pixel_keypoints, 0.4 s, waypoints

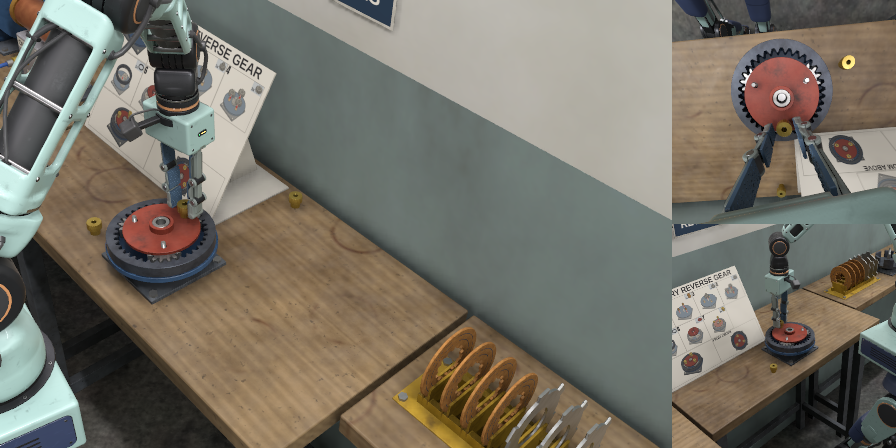R -250 -40 1315, -7 77 64, -81 -42 41, 34. Base. Camera 934, 7 -77 -64

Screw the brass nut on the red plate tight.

R345372500357469503341456497 B500500500
